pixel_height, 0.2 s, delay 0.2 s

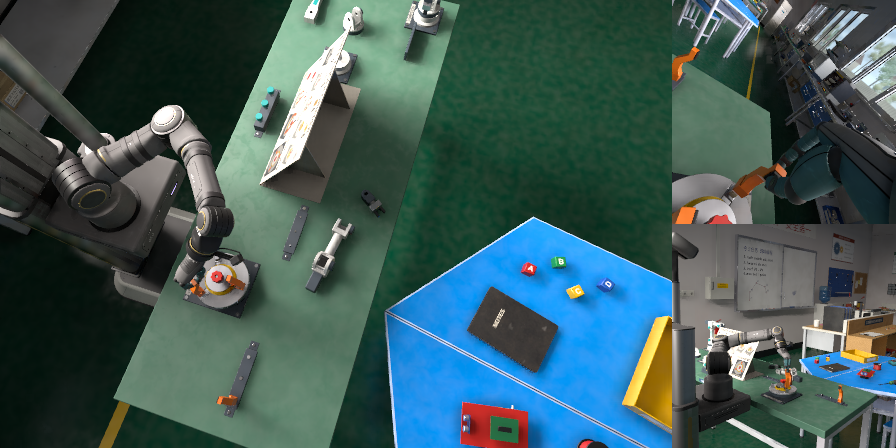R -349 1053 203, -10 99 -9, -73 -14 -66, 2, tips 13 28 104, 13 49 105, 5 37 55. Base. Camera 1212, 0 95 32, 100 0 0

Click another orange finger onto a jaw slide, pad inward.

R195282145501501501499t501507498i501493498m500500500 B500500500
